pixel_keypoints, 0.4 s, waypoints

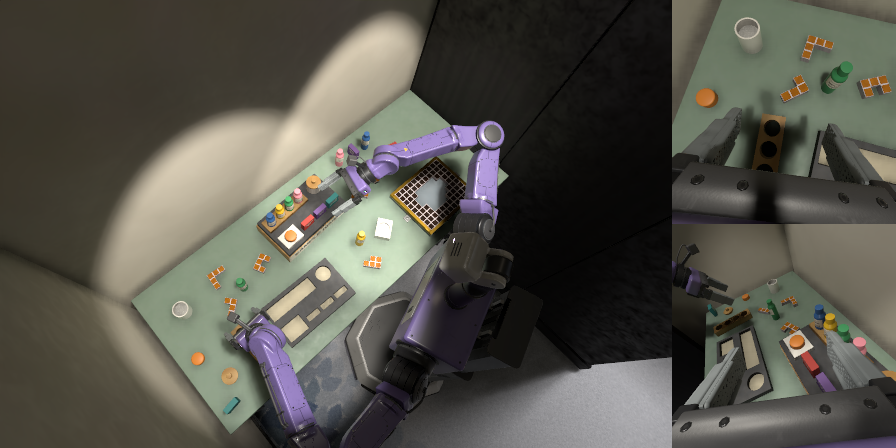R -19 -76 1305, -81 55 22, -43 -80 42, 94. L -280 299 1261, -50 -2 87, 68 -64 37, 94. Base. Camera 1444, 5 -37 -93

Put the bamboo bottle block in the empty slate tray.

R524429500 L420687459425651465396694471 B500500500
